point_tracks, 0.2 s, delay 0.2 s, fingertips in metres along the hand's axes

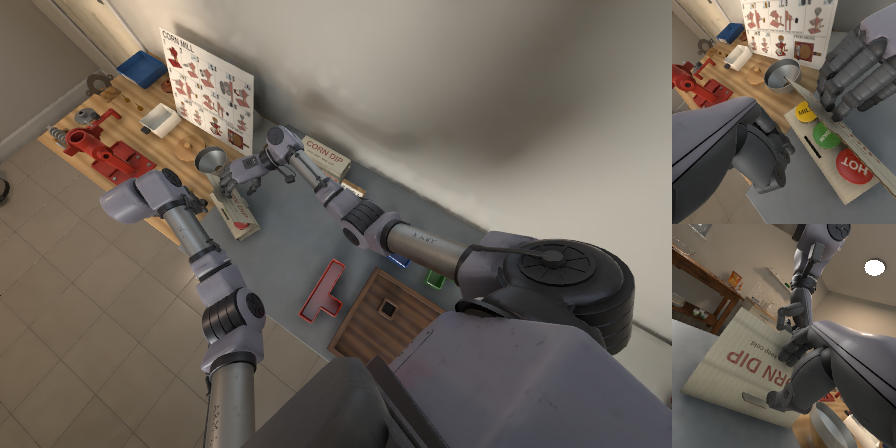R -306 -99 711, -52 49 70, -74 15 -65, 48, tips 15 16 125, 23 78 125, 5 79 125, -14 79 121, -35 79 109. L -403 -40 677, 25 45 86, 47 72 -52, 0, tips 21 -44 80, 20 -47 125, 5 -43 75, -11 -40 66, -27 -38 59. Base. Camera 1585, 0 -31 -95
0: (247.7, 166.6, 0.627)
1: (249.1, 191.1, 0.733)
2: (227.3, 192.4, 0.689)
3 thumb: (0.015, 0.016, 0.125)
4 index: (0.023, 0.078, 0.125)
5 middle: (0.005, 0.079, 0.125)
6 ring: (-0.014, 0.079, 0.121)
7 little: (-0.035, 0.079, 0.109)
10: (166.5, 186.3, 0.575)
11: (202.4, 212.2, 0.672)
12: (201.3, 207.6, 0.682)
13 thumb: (0.021, -0.044, 0.080)
14 index: (0.020, -0.047, 0.125)
15 middle: (0.005, -0.043, 0.075)
16 ring: (-0.011, -0.040, 0.066)
17 little: (-0.027, -0.038, 0.059)
base: (0.000, 0.000, 0.000)

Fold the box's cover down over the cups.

0: (241.8, 175.0, 0.643)
1: (247.1, 197.1, 0.754)
2: (225.3, 199.7, 0.713)
3 thumb: (0.015, 0.015, 0.124)
4 index: (0.023, 0.078, 0.126)
6 ring: (-0.014, 0.078, 0.121)
7 little: (-0.034, 0.079, 0.109)
10: (166.1, 186.6, 0.574)
11: (202.1, 212.4, 0.671)
12: (201.0, 207.8, 0.682)
13 thumb: (0.021, -0.045, 0.080)
15 middle: (0.005, -0.044, 0.075)
16 ring: (-0.012, -0.040, 0.067)
